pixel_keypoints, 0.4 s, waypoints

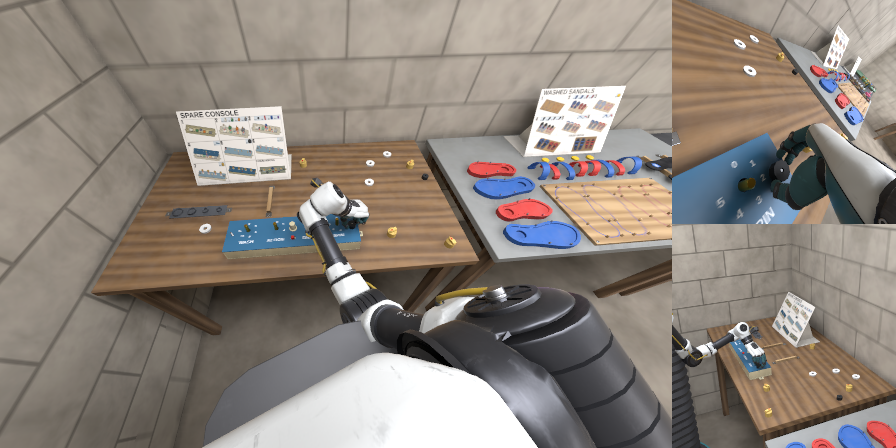R 57 -4 799, 0 62 79, 83 -44 35, 29, tips 13 24 124, 24 69 125, 6 68 125, -9 42 57, -22 40 52. Base. Head -25 52. Camera 704, 0 -61 -79

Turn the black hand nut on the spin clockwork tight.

R517461499515507488515487512t501500500i500500500m500501500r499499504l501500503 B500500500 E501500
